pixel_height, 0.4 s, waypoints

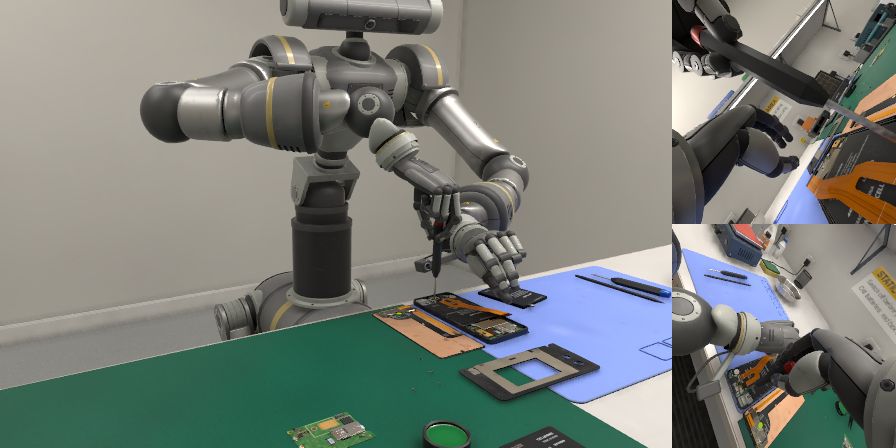R 146 185 737, 4 100 -4, 86 -6 -50, 3, tips 14 31 104, 21 47 106, 5 46 105, -8 36 48, -18 34 44. L 226 242 657, 30 57 -76, 14 76 63, 19, tips 13 -24 104, 20 -55 105, 6 -55 105, -8 -34 56, -18 -32 50. Camera 298, 0 23 97, 100 0 0

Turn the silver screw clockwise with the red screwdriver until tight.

R437232112500491500498t501508497i499495498m500497498r500499501l500500501 L506289055500500500501t500501500i501500500m500500500r500500500l500500500
